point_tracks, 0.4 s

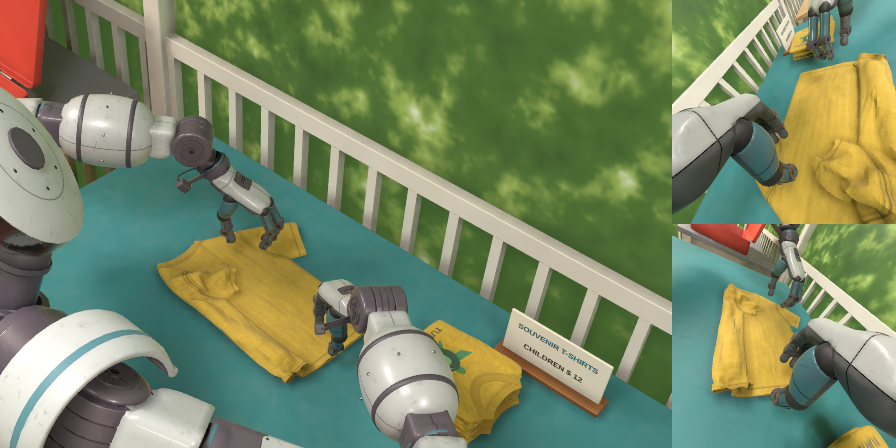R -14 209 1791, -16 67 72, -26 -74 62, 51, tips 22 22 153, 30 94 155, 6 94 154. L -189 29 1976, -7 76 65, -99 -12 3, 51, tips 22 -23 153, 30 -94 154, 6 -94 154. Base. Camera 1414, 6 -75 -66
0: (337.9, 292.9, 1.704)
1: (332.7, 346.1, 1.769)
2: (323.3, 316.3, 1.813)
3: (0.022, 0.022, 0.153)
4: (0.030, 0.094, 0.155)
5: (0.006, 0.094, 0.154)
10: (247.1, 193.0, 1.898)
11: (230.2, 234.7, 1.977)
12: (263.1, 238.8, 1.975)
13: (0.022, -0.023, 0.153)
14: (0.030, -0.094, 0.154)
15: (0.006, -0.094, 0.154)
base: (0.000, 0.000, 0.000)

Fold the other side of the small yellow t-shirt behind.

0: (346.6, 281.1, 1.728)
1: (338.8, 335.4, 1.789)
2: (339.4, 306.6, 1.839)
3: (0.021, 0.022, 0.153)
4: (0.030, 0.093, 0.155)
5: (0.006, 0.093, 0.154)
10: (260.6, 184.9, 1.922)
11: (243.3, 229.0, 1.995)
12: (276.4, 227.2, 2.006)
13: (0.022, -0.022, 0.154)
14: (0.030, -0.095, 0.154)
15: (0.006, -0.095, 0.155)
